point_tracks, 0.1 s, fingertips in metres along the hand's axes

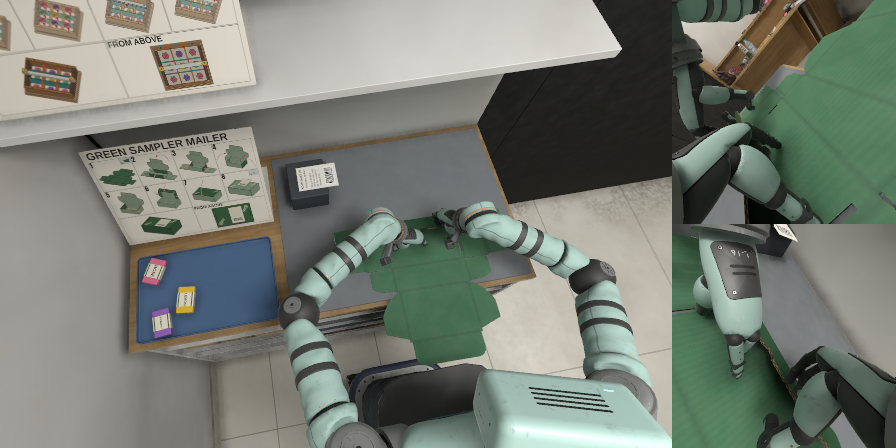R 299 23 1080, 10 56 82, -41 -73 54, 26, tips 13 9 91, 15 58 88, 5 37 63. L 208 66 1099, 1 37 93, -98 16 -6, 61, tips 12 11 103, 12 -89 104, 5 -37 62. Base. Camera 1060, 0 -38 -93
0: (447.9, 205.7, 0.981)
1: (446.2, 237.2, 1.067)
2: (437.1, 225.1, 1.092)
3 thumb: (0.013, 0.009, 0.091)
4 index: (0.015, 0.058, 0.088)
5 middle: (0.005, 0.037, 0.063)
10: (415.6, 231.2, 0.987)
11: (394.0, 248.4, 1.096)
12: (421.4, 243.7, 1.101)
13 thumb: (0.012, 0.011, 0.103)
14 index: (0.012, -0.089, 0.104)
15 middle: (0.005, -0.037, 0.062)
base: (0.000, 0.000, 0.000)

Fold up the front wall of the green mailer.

0: (447.4, 206.7, 0.987)
1: (446.4, 238.8, 1.072)
2: (436.4, 225.5, 1.100)
4 index: (0.013, 0.068, 0.092)
10: (414.0, 232.6, 1.001)
11: (395.1, 249.2, 1.110)
12: (417.2, 245.3, 1.114)
13 thumb: (0.015, -0.005, 0.107)
14 index: (0.012, -0.074, 0.107)
15 middle: (0.005, -0.036, 0.063)
